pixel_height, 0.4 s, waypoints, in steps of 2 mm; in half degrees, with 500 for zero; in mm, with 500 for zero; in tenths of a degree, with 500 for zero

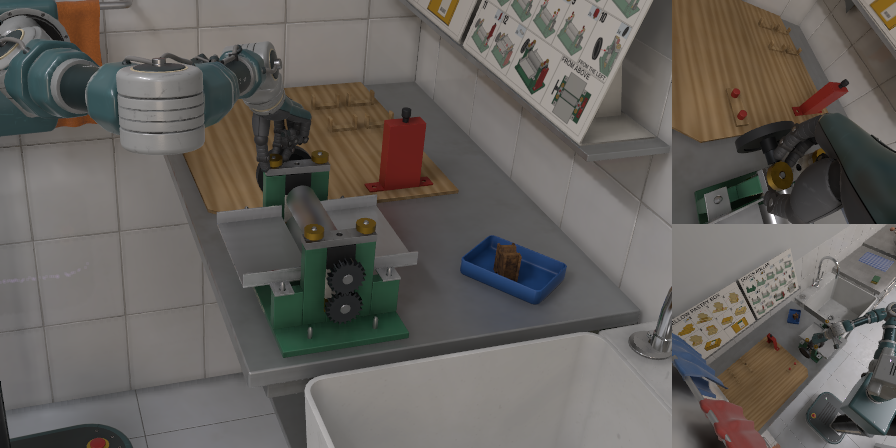R -64 711 1403, -1 100 0, 46 1 89, 34, tips 15 23 125, 24 71 125, 6 71 125, -9 40 65, -21 38 59. Base. Camera 1739, 3 51 86, 100 -6 0

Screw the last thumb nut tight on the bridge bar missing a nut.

R273156514501425500499t500500500i500500500m499500500r500500500l500501501 B500500500
